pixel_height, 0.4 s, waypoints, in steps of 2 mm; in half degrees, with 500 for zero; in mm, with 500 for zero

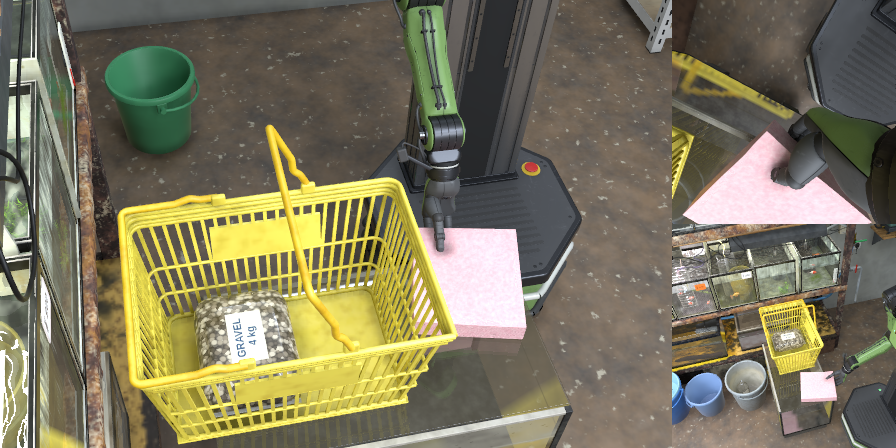R 240 1287 1072, 10 40 -91, -1 91 41, 23, tips 16 26 124, 21 64 125, 4 64 124, -13 66 122. Camera 1799, 2 75 66, 100 -3 0

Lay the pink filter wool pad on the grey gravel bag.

R445248275494499499485t501518495i500490498m500496499r501497500
